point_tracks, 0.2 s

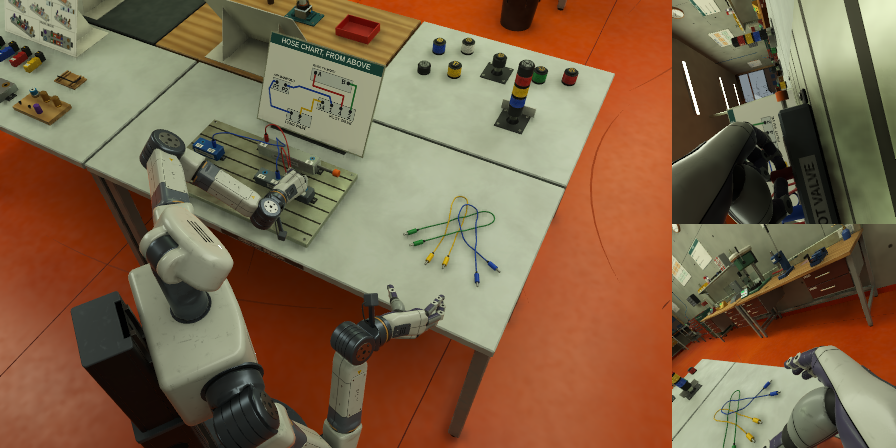R 183 164 1347, 24 -47 85, 96 22 -15, 96, tips 15 -12 123, 21 106 124, 4 106 125, -13 107 122, -28 104 102. L -144 -141 1819, -24 -44 87, -92 38 -7, 0, tips 13 -37 105, 18 -58 108, 7 -45 63, -10 -43 56, -22 -42 51. Base. Camera 1400, -4 -62 -78
0: (407.5, 326.4, 1.245)
1: (389.9, 288.0, 1.355)
2: (439.4, 299.9, 1.338)
3: (0.015, -0.012, 0.123)
4: (0.021, 0.106, 0.124)
5: (0.004, 0.106, 0.125)
6: (-0.013, 0.107, 0.122)
7: (-0.028, 0.104, 0.102)
10: (296.0, 192.8, 1.716)
11: (286.0, 178.8, 1.819)
12: (291.9, 176.5, 1.820)
13: (0.013, -0.037, 0.105)
14: (0.018, -0.058, 0.108)
15: (0.007, -0.045, 0.063)
16: (-0.010, -0.043, 0.056)
17: (-0.022, -0.042, 0.051)
base: (0.000, 0.000, 0.000)

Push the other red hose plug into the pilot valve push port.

0: (407.6, 325.2, 1.247)
1: (390.0, 287.0, 1.357)
2: (439.4, 299.0, 1.340)
10: (295.4, 194.5, 1.725)
11: (285.4, 180.8, 1.829)
12: (291.3, 178.5, 1.830)
13: (0.021, -0.063, 0.087)
14: (0.024, -0.031, 0.087)
15: (0.007, -0.045, 0.062)
17: (-0.021, -0.042, 0.050)
